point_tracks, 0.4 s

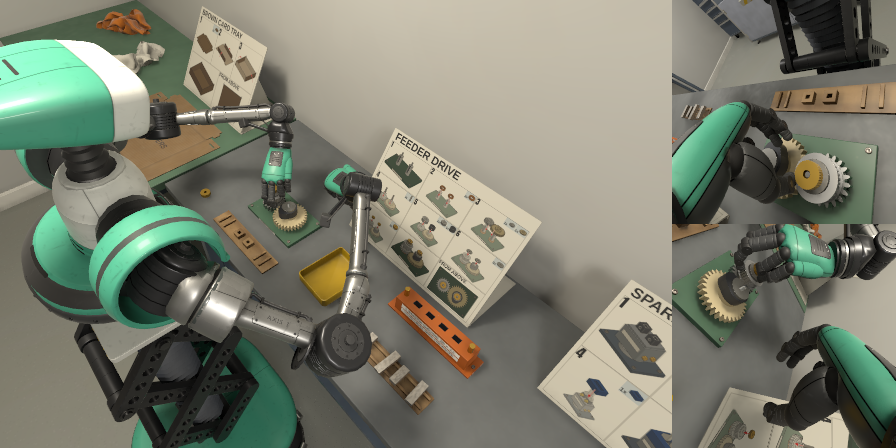R 23 -63 1126, 25 34 91, -66 -62 42, 52, tips 14 13 125, 24 80 126, 6 80 125, -10 40 66, -21 39 59. L -167 -79 1210, 1 66 75, 17 -74 65, 37, tips 8 -23 123, 24 -75 125, 7 -75 125, -10 -40 66, -21 -39 60. Base. Camera 938, 0 -67 -75
0: (332.0, 177.7, 1.017)
1: (353.7, 206.8, 1.111)
2: (334.7, 190.0, 1.141)
3: (0.014, 0.013, 0.125)
4: (0.024, 0.080, 0.126)
5: (0.006, 0.080, 0.125)
6: (-0.010, 0.040, 0.066)
7: (-0.021, 0.039, 0.059)
10: (268.5, 160.4, 1.121)
11: (276.6, 187.0, 1.229)
12: (271.2, 201.5, 1.192)
13: (0.008, -0.023, 0.123)
14: (0.024, -0.075, 0.125)
15: (0.007, -0.075, 0.125)
16: (-0.010, -0.040, 0.066)
17: (-0.021, -0.039, 0.060)
base: (0.000, 0.000, 0.000)

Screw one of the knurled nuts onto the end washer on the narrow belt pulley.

0: (331.9, 177.7, 1.017)
1: (353.5, 206.7, 1.111)
2: (334.6, 190.0, 1.141)
3: (0.015, 0.013, 0.125)
10: (262.4, 165.1, 1.109)
11: (271.3, 191.1, 1.219)
12: (265.2, 206.8, 1.179)
13: (0.015, -0.019, 0.124)
17: (-0.021, -0.039, 0.059)
